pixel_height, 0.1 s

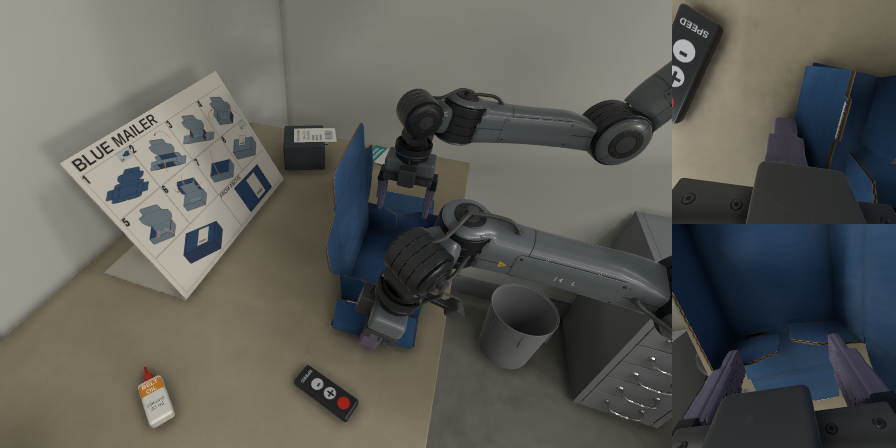R 152 505 642, -1 100 0, -95 -1 32, 85. L 65 562 355, -23 97 6, 28 1 96, 0. Base. Camera 582, 1 66 75, 100 -2 0

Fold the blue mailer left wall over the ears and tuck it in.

R403208068500500500500 L371329034501500500500 B500500500
